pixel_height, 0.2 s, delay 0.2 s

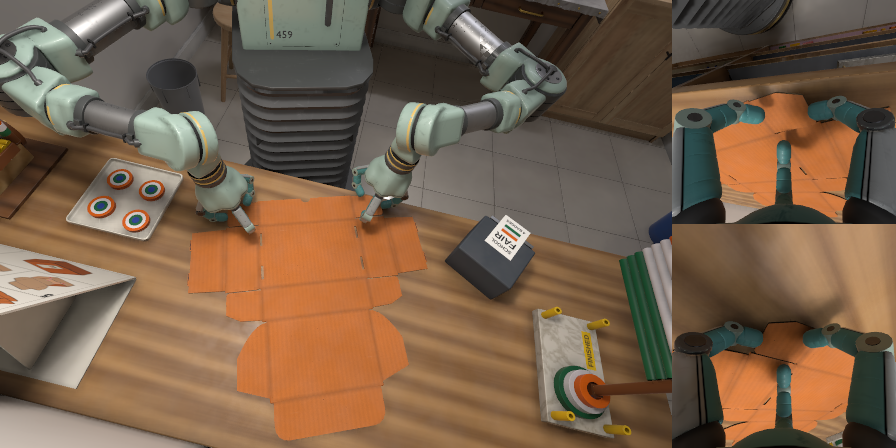R -138 627 359, 20 98 3, 97 -20 13, 48, tips 0 -33 133, 27 15 133, -27 15 133. L 139 617 398, -20 98 -3, 97 20 14, 50, tips 0 37 136, 27 -16 133, -27 -16 133. Base. Camera 633, 9 87 49, 99 -11 0

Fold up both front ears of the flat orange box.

R241216003500500499498t500504501i500501500m500500500 L360197049500500501485t500490496i500500500m500500500
